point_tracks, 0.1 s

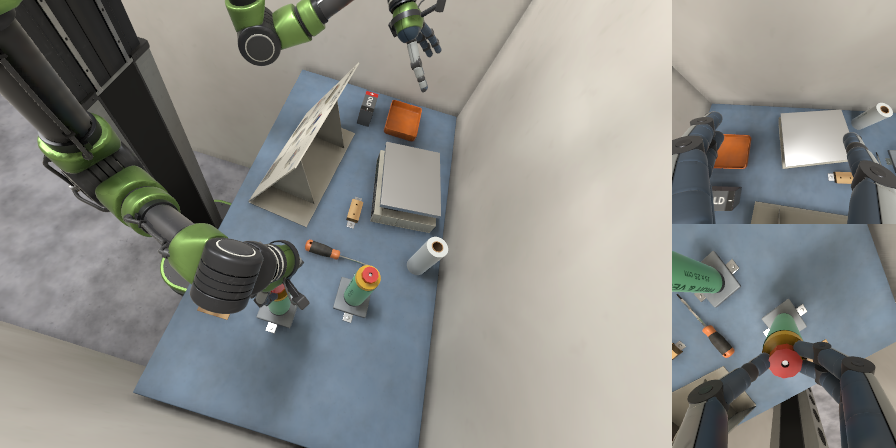R -118 122 609, -14 45 88, -70 58 -40, 24, tips 0 -21 144, 12 19 145, -12 21 145. L 227 -388 747, 57 55 61, -30 83 -46, 126, tips 0 75 145, 12 -74 147, -12 -74 147. Base. Camera 815, 13 -45 -88
0: (273.9, 264.4, 0.503)
1: (284.9, 276.8, 0.618)
2: (267.7, 291.4, 0.600)
3: (0.000, -0.021, 0.144)
4: (0.012, 0.019, 0.145)
5: (-0.012, 0.021, 0.145)
10: (406.6, 18.7, 0.674)
11: (422.2, 83.9, 0.714)
12: (431.9, 48.8, 0.781)
13: (0.000, 0.075, 0.145)
14: (0.012, -0.074, 0.147)
15: (-0.012, -0.074, 0.147)
base: (0.000, 0.000, 0.000)

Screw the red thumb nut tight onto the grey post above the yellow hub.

0: (273.4, 264.5, 0.502)
1: (282.1, 279.9, 0.614)
2: (269.8, 288.2, 0.603)
3: (0.000, 0.007, 0.129)
4: (0.012, -0.001, 0.137)
5: (-0.012, -0.003, 0.135)
10: (406.2, 18.6, 0.674)
11: (422.0, 83.8, 0.713)
12: (431.7, 48.7, 0.781)
